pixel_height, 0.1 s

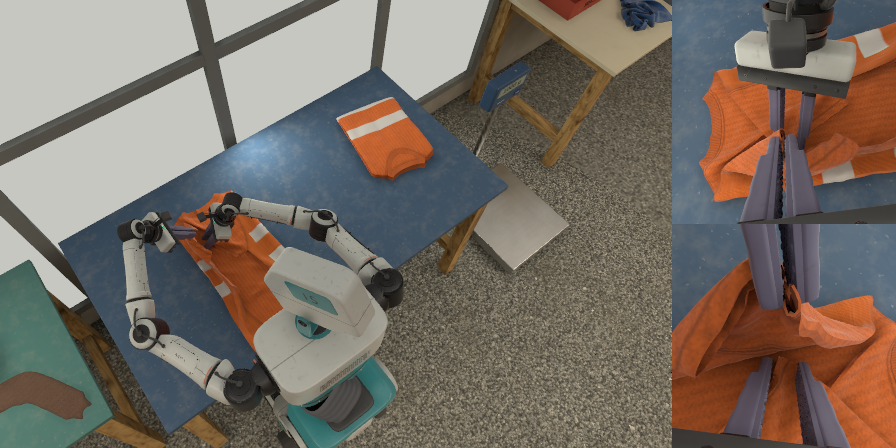R -416 1656 852, -47 88 -8, -27 -6 96, 26. L -444 1538 824, 42 81 41, 61 8 -79, 4. Base. Camera 1684, 2 87 49, 100 -3 0

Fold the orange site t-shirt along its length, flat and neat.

R206242029499500500510 L190232146500500500502
